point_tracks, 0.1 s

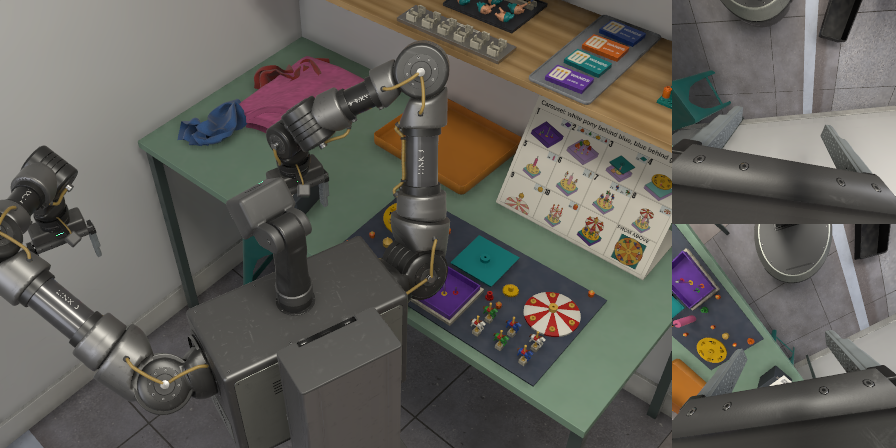R -79 -29 1807, 5 70 71, -88 37 -31, 110. L -577 80 1840, 5 70 71, -88 37 -31, 110. Base. Camera 1566, -5 -70 -71
0: (293.3, 167.5, 1.722)
1: (324.7, 198.4, 1.827)
2: (270.5, 220.7, 1.787)
10: (53.9, 221.2, 1.755)
11: (40.3, 271.6, 1.821)
12: (98.4, 248.5, 1.860)
base: (0.000, 0.000, 0.000)

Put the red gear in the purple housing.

0: (293.9, 167.2, 1.724)
1: (325.2, 198.2, 1.829)
2: (271.1, 220.4, 1.789)
10: (54.4, 220.4, 1.757)
11: (40.7, 270.8, 1.822)
12: (98.7, 247.8, 1.862)
base: (0.000, 0.000, -0.054)
